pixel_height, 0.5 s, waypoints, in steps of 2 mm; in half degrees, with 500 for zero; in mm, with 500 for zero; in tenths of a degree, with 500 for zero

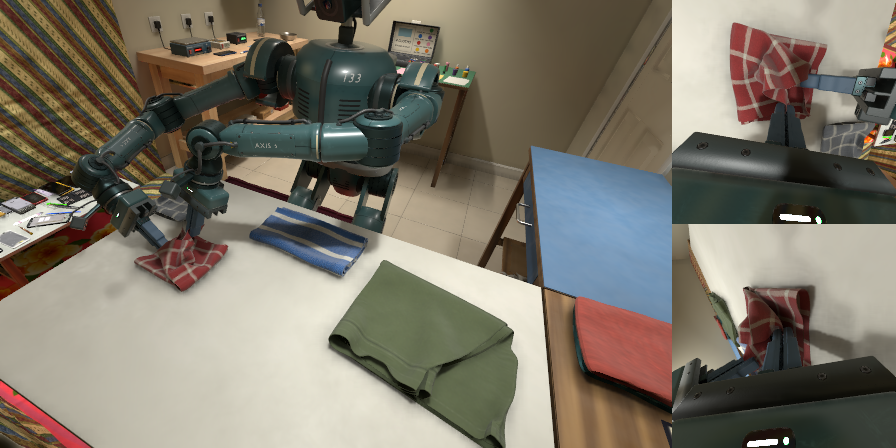R -337 493 505, 70 61 -37, -58 79 22, 2. L -273 451 521, -30 95 -8, -80 -20 57, 2. Base. Camera 1275, 4 62 78, 100 -7 0

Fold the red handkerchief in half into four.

R164246391501500501505 L192228412500500500502 B500500500
